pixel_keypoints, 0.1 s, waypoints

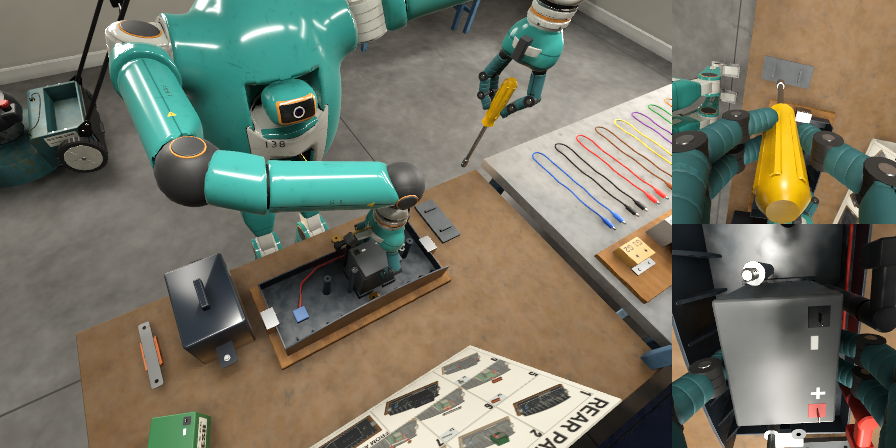R 82 69 708, -7 55 83, -47 -76 46, 63, tips 0 -42 145, 12 38 147, -12 38 147. L 305 -222 624, -6 55 83, 61 68 -41, 13, tips 0 16 145, 12 -12 145, -12 -16 146. Base. Camera 742, 6 -55 -83

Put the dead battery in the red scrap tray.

R553484454550555464532515457t500540487i500464490m500464490 L696223500664325504656316496t500479490i500512495m500520491 B499500500
